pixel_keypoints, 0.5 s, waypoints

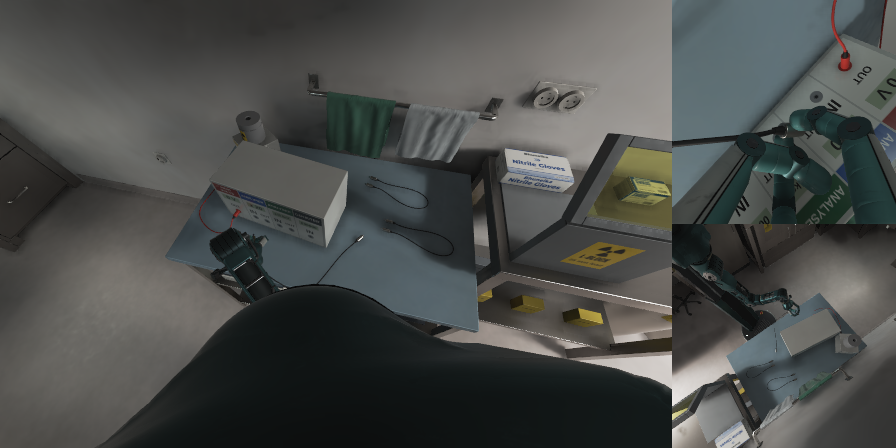R -261 61 796, -11 -24 96, -1 -97 -24, 21, tips 0 29 104, 13 8 150, -11 7 149. Base. Camera 812, 0 -51 -86

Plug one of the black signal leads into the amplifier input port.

R385513551407512542409500550t500500500i482490489m516490489 B500500500
